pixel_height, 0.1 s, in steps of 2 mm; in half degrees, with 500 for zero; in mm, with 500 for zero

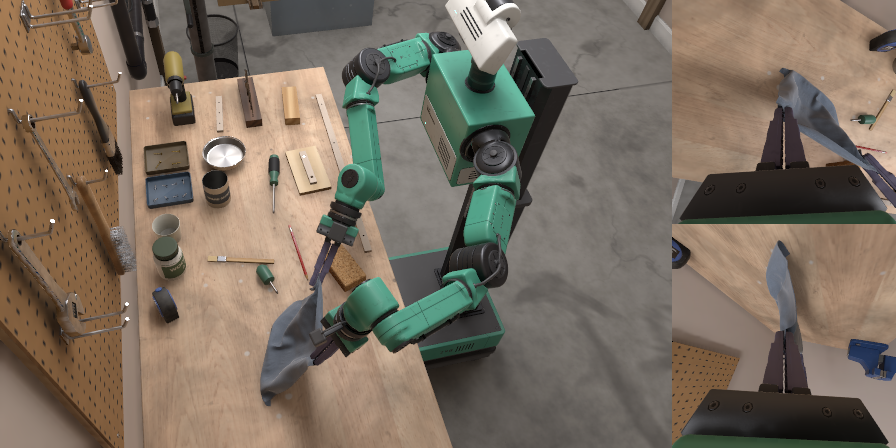R -5 1090 657, -36 60 -71, 93 25 -26, 2. L 2 1087 484, -39 92 -3, -59 -22 78, 2. Camera 2134, 3 80 60, 100 -3 0

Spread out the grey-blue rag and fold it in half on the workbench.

R331286508504495496498 L335361511502500491499
